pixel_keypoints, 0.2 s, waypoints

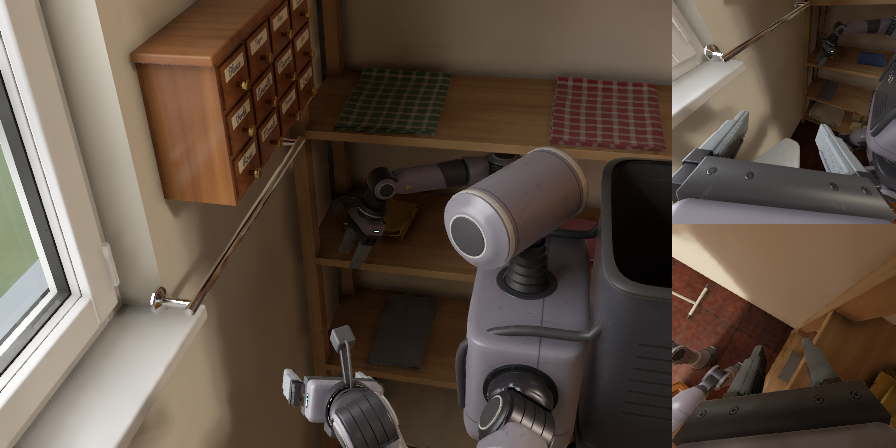R 36 78 1891, -34 82 45, -42 -56 71, 52. L -16 224 1105, -24 -4 97, 97 9 24, 94. Camera 2082, -6 -83 -55

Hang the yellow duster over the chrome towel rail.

R538469509523542511515515513 L509767500
